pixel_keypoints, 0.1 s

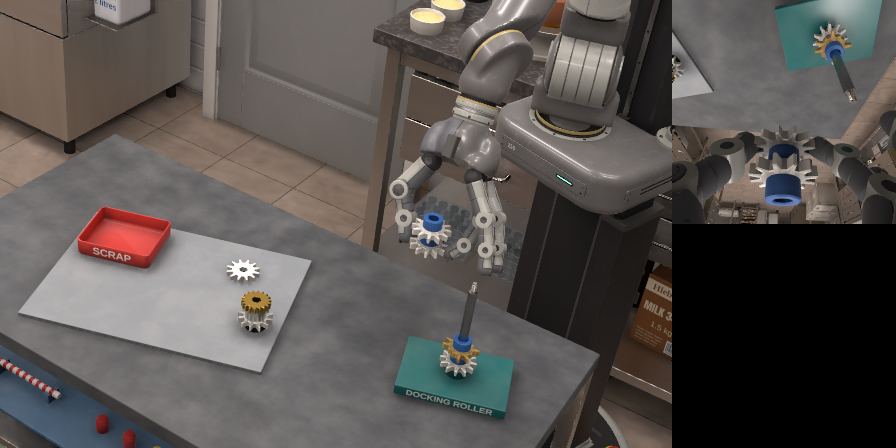R 137 20 1573, -31 94 15, 87 34 -35, 46, tips 0 -36 175, 30 95 176, 0 33 178, -30 95 176. Camera 1154, 10 -81 -57

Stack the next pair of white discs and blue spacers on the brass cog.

R584400510541508508573526511t500515496i500500500m500477493r500500500
